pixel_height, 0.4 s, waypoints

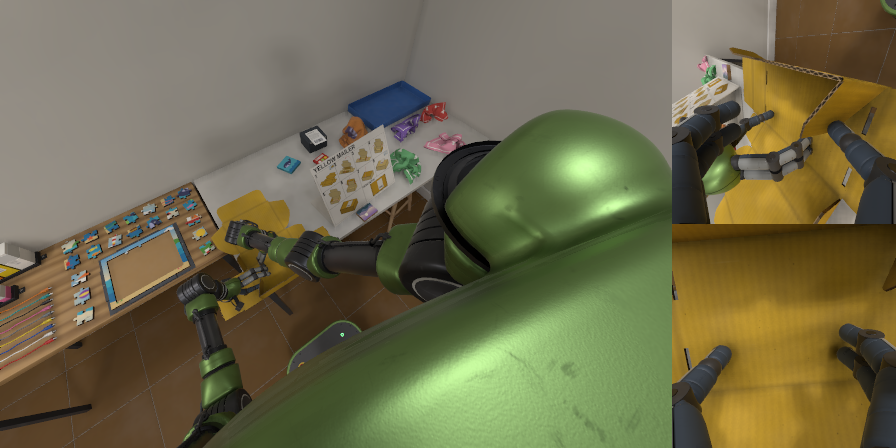R -249 905 357, 13 96 -23, -81 -3 -58, 100, tips 0 -59 146, 12 58 147, -12 58 146. L -282 845 254, 68 56 48, -46 83 -31, 81, tips 0 50 146, 12 -48 147, -12 -48 147. Base. Camera 926, 0 86 51, 100 0 0

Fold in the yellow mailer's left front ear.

R278261006501500497506t500498500i500500500m500508500 L273281075502499497498t500498500i500500500m500500500 B500500500
